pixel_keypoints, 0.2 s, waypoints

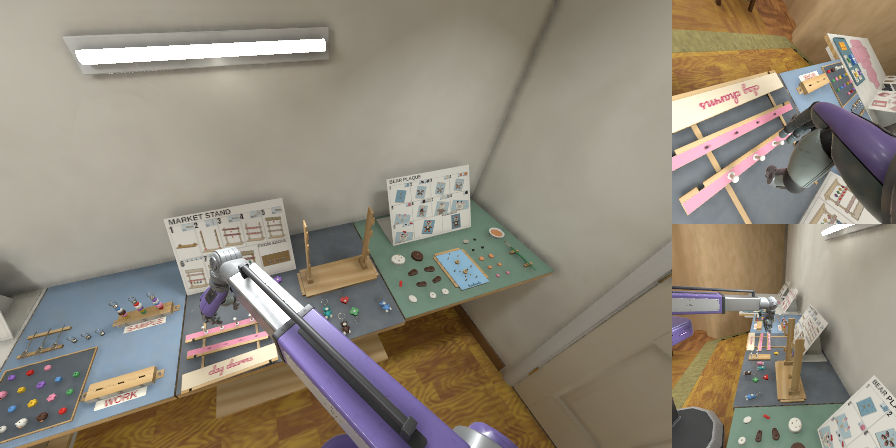R -350 288 837, 11 56 82, -74 59 -31, 45, tips 15 16 122, 21 77 123, 4 76 123, -12 76 119, -28 78 107. Base. Camera 877, 0 -74 -67

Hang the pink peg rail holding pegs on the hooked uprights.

R371617499395624503383647497t500504500i500497500m500499500r500500500l500500500
